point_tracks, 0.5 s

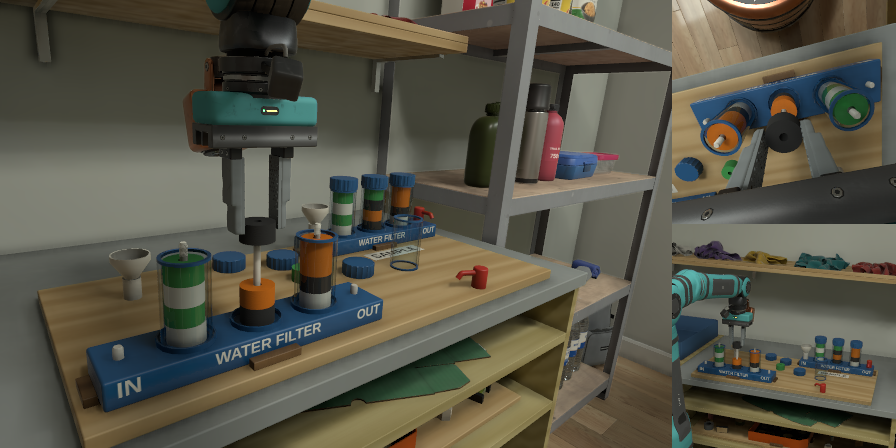R -80 -6 448, -5 97 25, -79 12 -60, 36. Camera 267, 5 -97 -25
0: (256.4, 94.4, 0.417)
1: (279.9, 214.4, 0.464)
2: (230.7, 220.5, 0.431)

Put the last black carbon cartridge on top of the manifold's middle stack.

0: (255.9, 146.3, 0.429)
1: (275.6, 258.8, 0.474)
2: (234.5, 266.8, 0.445)
